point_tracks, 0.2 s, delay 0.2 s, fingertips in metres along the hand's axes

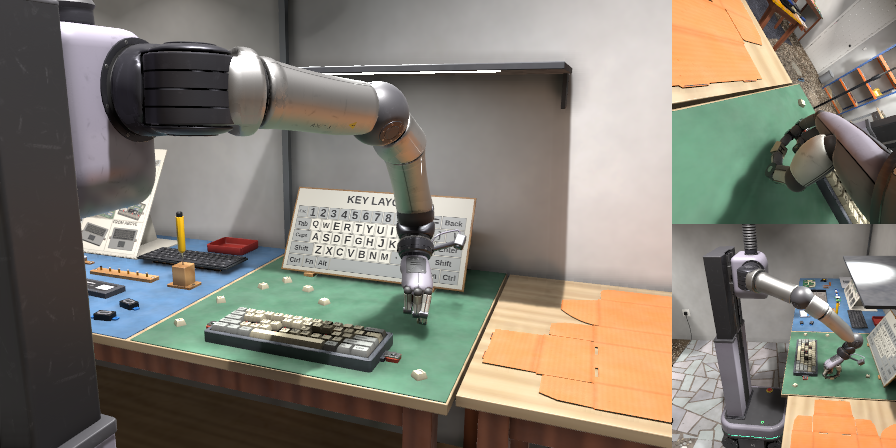R 150 172 1033, 1 97 22, -12 22 -97, 6, tips 15 25 91, 15 50 92, 5 37 55, -8 34 50. Base. Camera 421, -1 -97 -22
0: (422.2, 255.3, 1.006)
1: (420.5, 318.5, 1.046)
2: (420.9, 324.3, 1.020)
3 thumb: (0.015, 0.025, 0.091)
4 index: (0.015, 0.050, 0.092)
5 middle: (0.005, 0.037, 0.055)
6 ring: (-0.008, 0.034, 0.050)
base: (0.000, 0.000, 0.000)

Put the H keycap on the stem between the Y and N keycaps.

0: (369.8, 246.4, 0.989)
1: (366.7, 312.0, 1.024)
2: (372.0, 315.9, 1.006)
3 thumb: (0.015, 0.028, 0.090)
4 index: (0.016, 0.047, 0.091)
6 ring: (-0.008, 0.035, 0.050)
